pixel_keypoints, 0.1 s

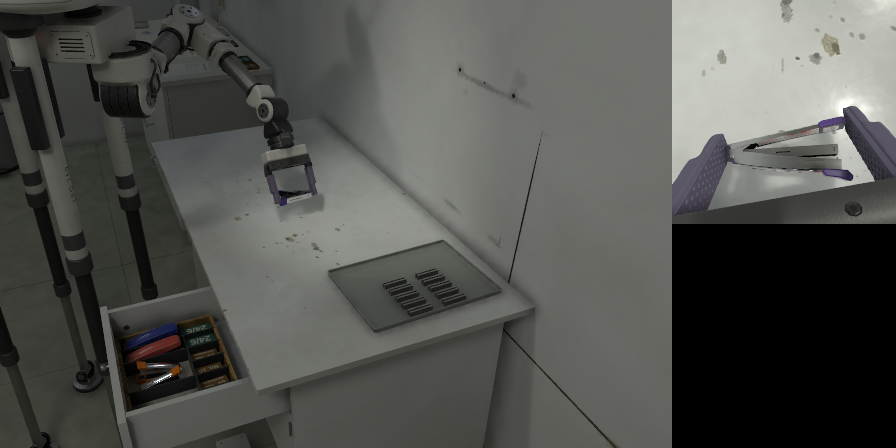R -103 -75 1591, 26 96 -1, -87 24 -42, 92. Base. Camera 942, 0 -86 -50

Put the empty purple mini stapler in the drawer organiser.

R450402460479466467441479468 B500500500
